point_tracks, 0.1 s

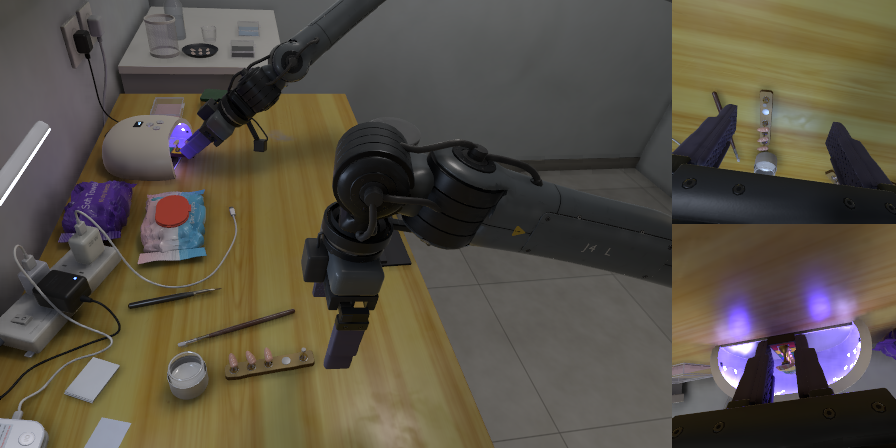R -312 -165 980, -77 47 42, -4 62 -78, 25. L -6 114 534, -19 78 60, 16 63 -76, 94. Base. Camera 540, 7 -77 -63
0: (227.7, 114.4, 0.930)
1: (193.1, 141.2, 0.998)
2: (187.0, 151.5, 0.963)
10: (351.4, 243.0, 0.462)
11: (338.0, 361.5, 0.491)
12: (323.5, 284.2, 0.578)
base: (0.000, 0.000, 0.000)

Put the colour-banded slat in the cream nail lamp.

0: (216.5, 114.3, 0.931)
1: (181.9, 142.2, 0.995)
2: (176.9, 150.2, 0.968)
10: (351.6, 243.3, 0.462)
11: (338.2, 361.7, 0.491)
12: (323.7, 284.4, 0.578)
